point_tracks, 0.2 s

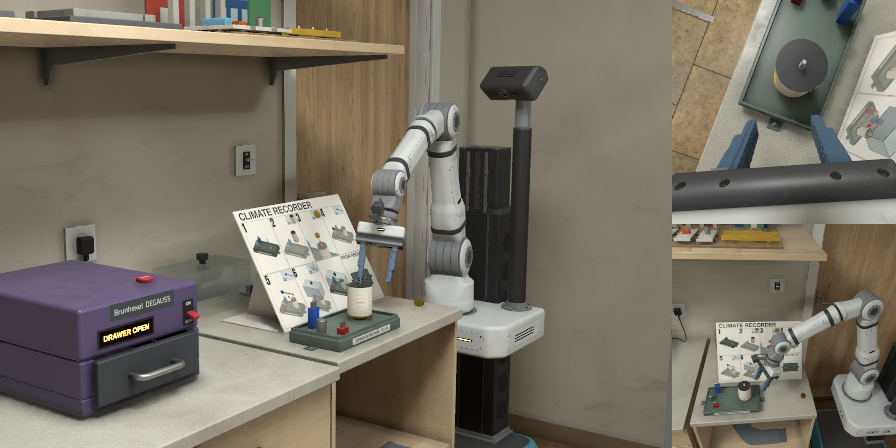R 91 121 2096, -16 97 -20, -98 -13 15, 57. Camera 555, 0 -99 -15
0: (381.2, 225.2, 2.119)
1: (390.0, 277.2, 2.090)
2: (357.5, 272.7, 2.101)

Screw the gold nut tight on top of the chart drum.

0: (391.5, 226.7, 2.156)
1: (399.2, 278.1, 2.143)
2: (371.5, 274.1, 2.136)
